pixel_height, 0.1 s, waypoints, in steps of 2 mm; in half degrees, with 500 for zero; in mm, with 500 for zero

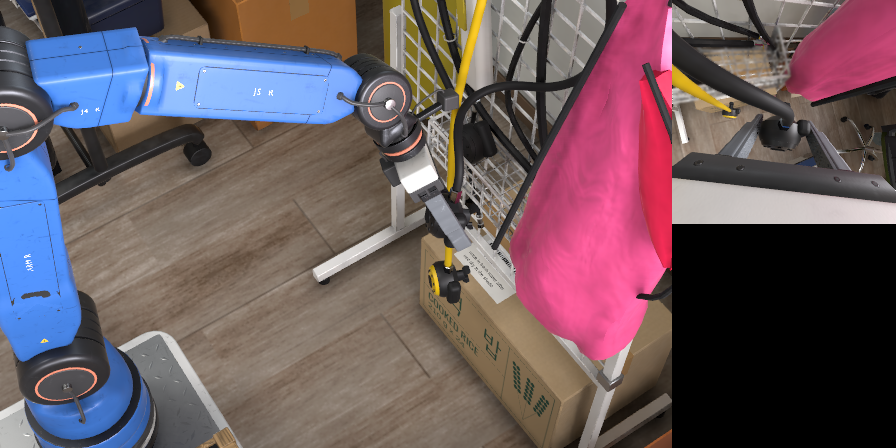R 113 1378 949, 43 88 -19, 16 -28 -95, 77. Camera 2130, -4 82 57, 100 5 0

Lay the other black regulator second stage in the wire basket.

R455212384503498499491
